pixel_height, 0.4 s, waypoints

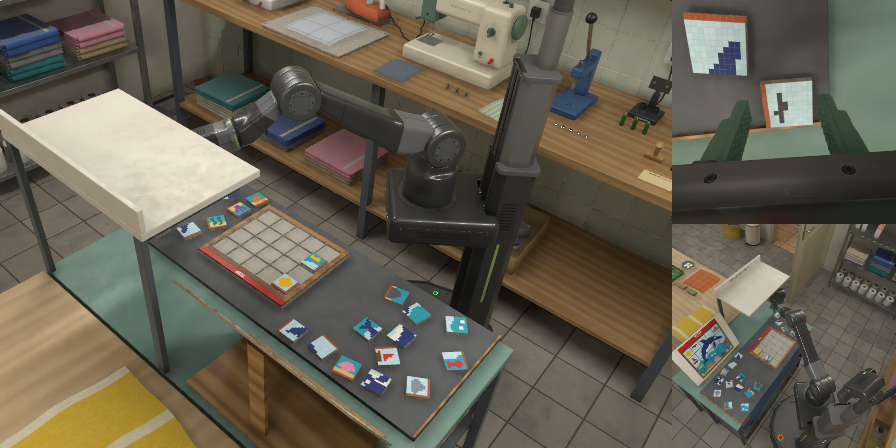R -393 1025 1238, 0 100 0, -68 0 -74, 56. Base. Camera 1081, 4 63 77, 100 -6 0

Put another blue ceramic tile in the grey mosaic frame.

R156218054500500500500 B500500500
